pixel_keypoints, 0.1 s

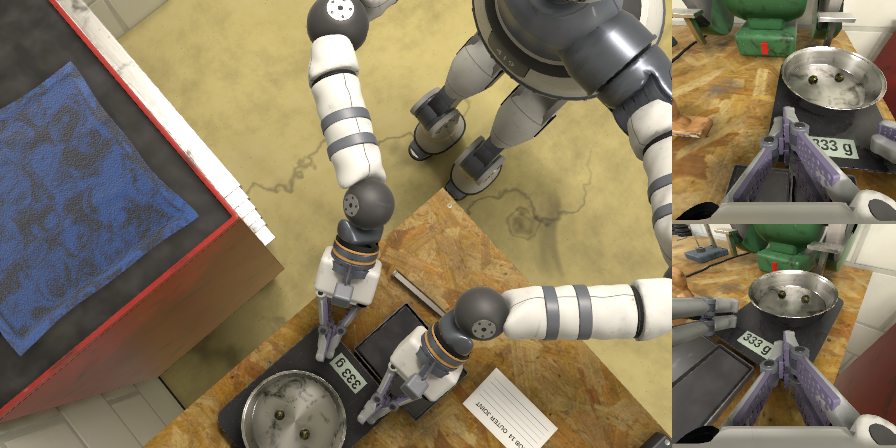R -12 180 906, -24 90 37, -96 -28 4, 0. L 54 272 891, -57 68 46, -72 -68 11, 0. Camera 1868, 0 -16 -99

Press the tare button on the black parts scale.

R511575496497682497484677497 L588706504531768505541783505
